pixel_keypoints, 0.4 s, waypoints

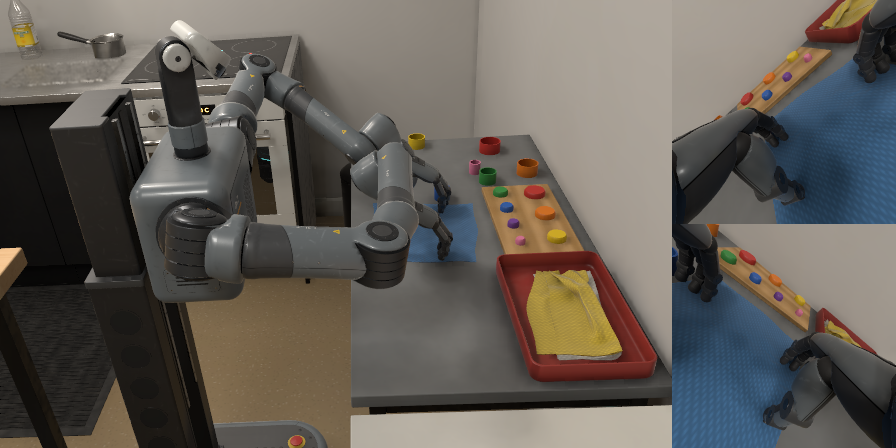R 192 52 1474, 7 86 51, 99 0 -13, 68, tips 17 5 123, 27 89 125, 6 89 124, -16 89 121. L 218 -45 1629, 7 86 51, -99 1 11, 67, tips 17 -5 124, 27 -88 125, 6 -89 125, -16 -89 121. Base. Camera 829, -7 -86 -51

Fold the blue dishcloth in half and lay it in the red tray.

R584467502563536502605536502t500500500i500500500m500500500r500500500 L586409502570474501602474502t500500500i500500500m500500500r500500500 B500500500
